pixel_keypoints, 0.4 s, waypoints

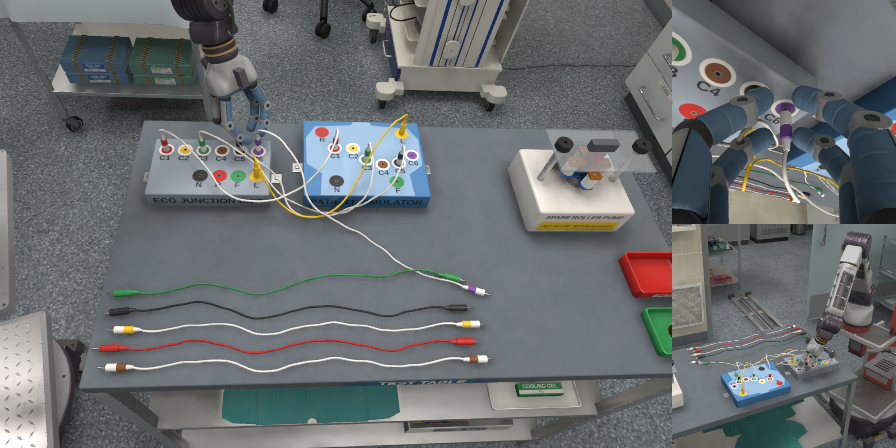R -173 -184 929, 18 75 64, 73 -54 42, 13, tips 18 -15 147, 18 14 147, -18 14 147, -18 -17 147. Base. Camera 767, 8 -54 -84

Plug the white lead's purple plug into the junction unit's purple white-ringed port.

R393273497405366496421353498t500500500i500500500m500500499r500500500 B500500500
